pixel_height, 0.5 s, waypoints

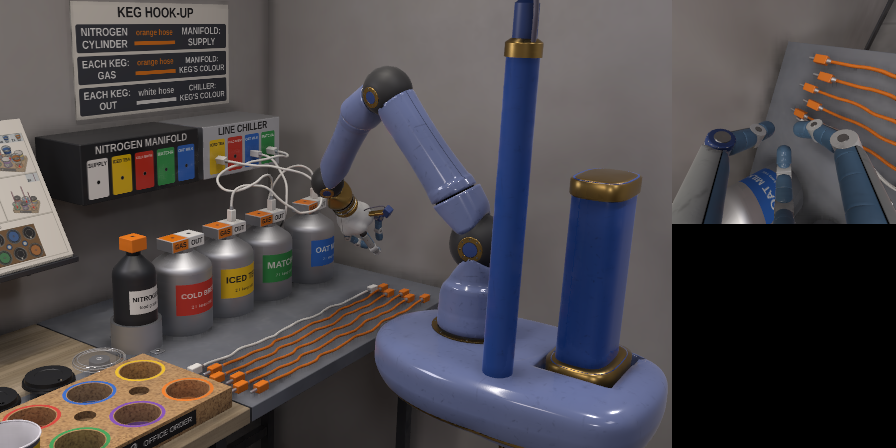R 105 557 1915, 46 71 53, -57 69 -44, 25, tips 0 -21 147, 18 10 146, -18 10 146. Base. Camera 702, 1 26 97, 100 -2 0

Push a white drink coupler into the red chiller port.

R361277044496493487501i500500500m500500500
